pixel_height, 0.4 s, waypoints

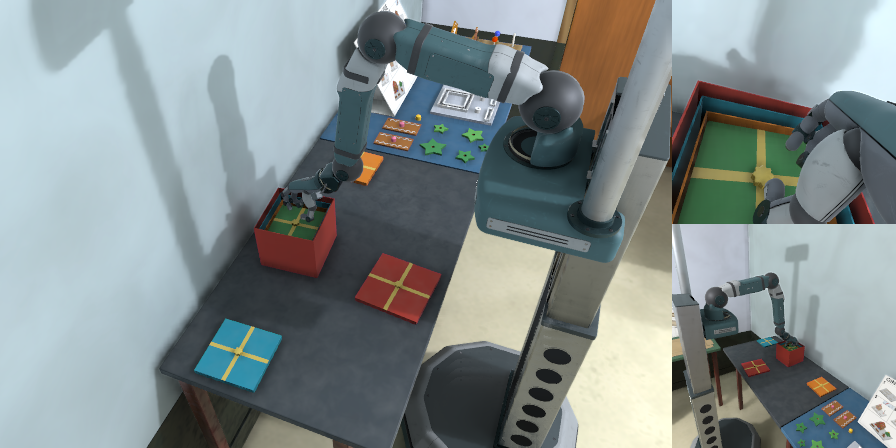R -151 1083 1107, -25 95 -20, -72 -4 69, 21, tips 17 21 106, 17 73 108, 7 43 74. Base. Camera 1213, -3 71 70, 100 4 0

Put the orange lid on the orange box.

R309187159508505494501t500500500i500500500m500500500 B500500500
